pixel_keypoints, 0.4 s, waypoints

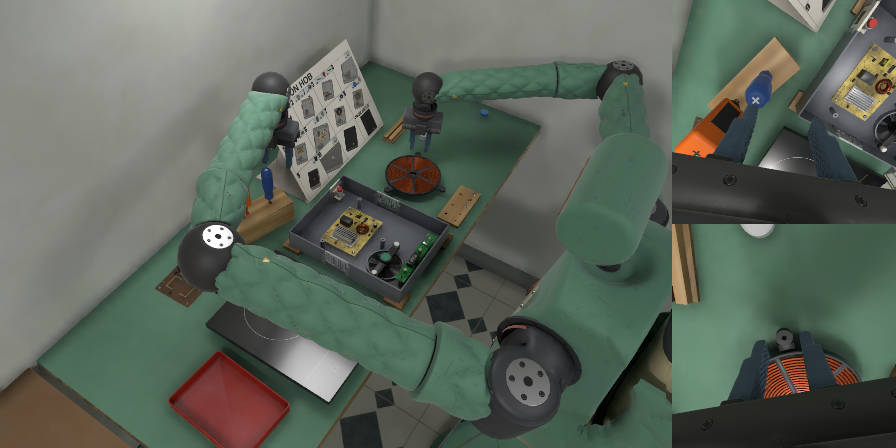R 250 -234 1852, -1 67 75, 97 18 -16, 32. L -147 -159 1541, -1 66 75, 96 22 -18, 52. Base. Camera 1289, 0 -66 -75

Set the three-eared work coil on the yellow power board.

R586335500 L474353532487402541464413520 B500500500
